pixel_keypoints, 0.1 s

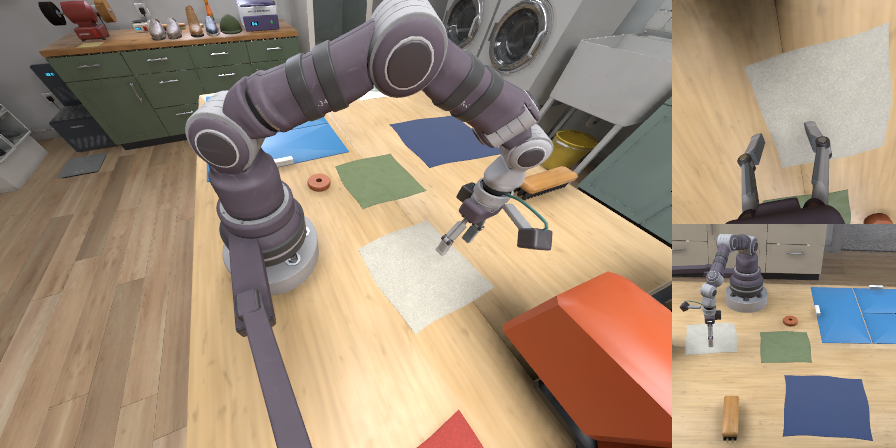R 218 32 409, -1 64 76, -90 33 -29, 52. Camera 382, 0 -64 -77

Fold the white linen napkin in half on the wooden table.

R651456526631518519602539520
